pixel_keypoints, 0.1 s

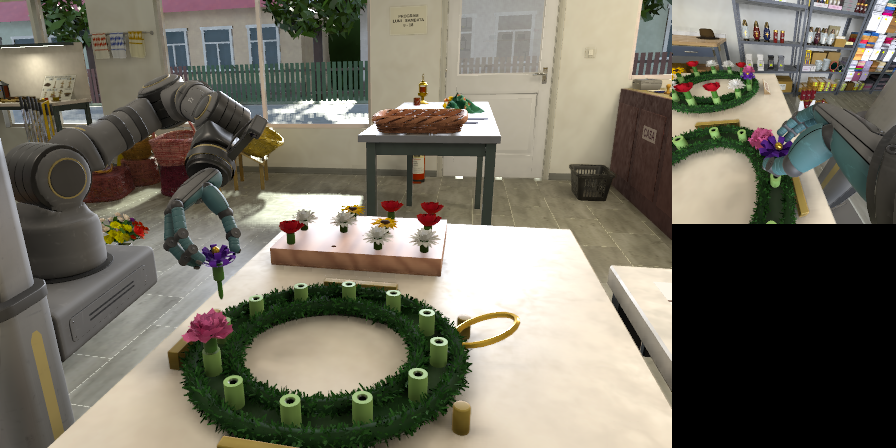R -146 32 611, 46 86 -20, -73 23 -65, 36, tips 13 14 104, 18 63 105, 4 63 106. Base. Camera 317, -3 -95 -31

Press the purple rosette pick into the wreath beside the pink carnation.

R342449515395566508365581524t501509499i500495499m500495499 B500500500
